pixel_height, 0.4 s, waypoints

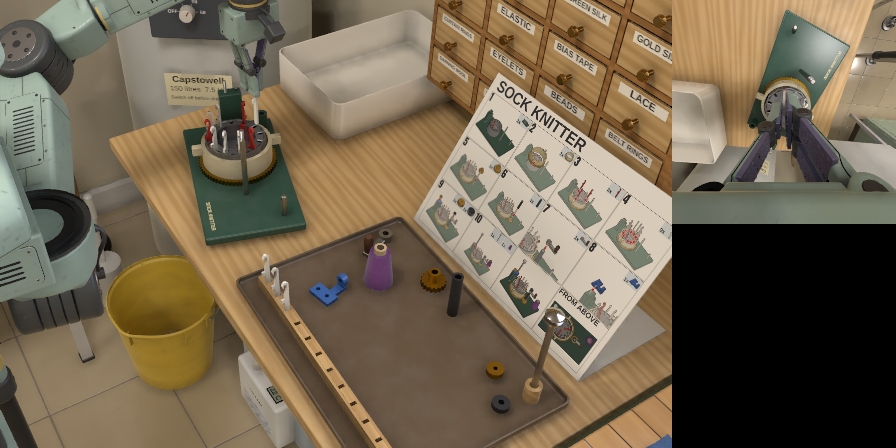R -128 784 1198, 1 100 -1, -79 0 -62, 3. Base. Camera 1016, 1 68 73, 100 -2 0

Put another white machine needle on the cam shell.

R229068205502541500497
